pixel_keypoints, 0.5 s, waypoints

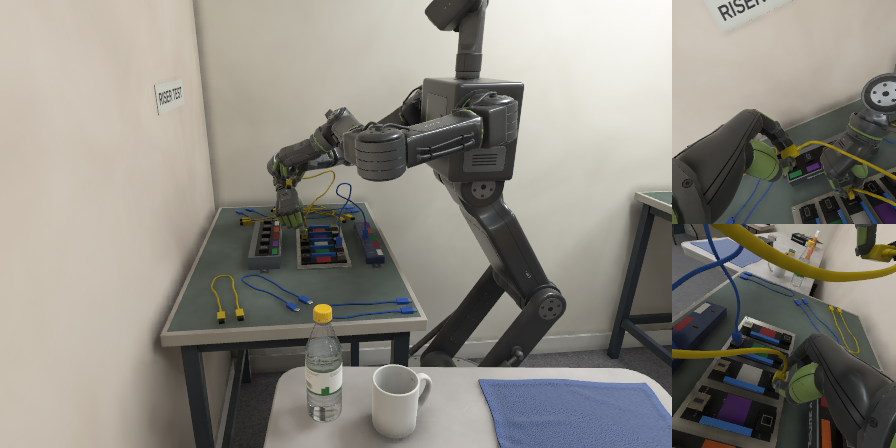R -98 21 1360, 32 89 32, -1 34 -94, 1, tips 15 35 124, 16 55 125, 7 45 63, -10 43 56, -22 42 51. L -127 -116 1216, -21 78 59, 97 12 19, 12, tips 14 -32 124, 23 -60 125, 6 -59 125, -11 -43 56, -22 -42 51. Base. Camera 553, -1 -94 -35

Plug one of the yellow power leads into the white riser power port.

R453457502467510499467512505t505531486i506470485m500500500r500500500l501500500 L459376500456436499448434501t500487496i499505498m499507497r500500500l501501501 B500500500
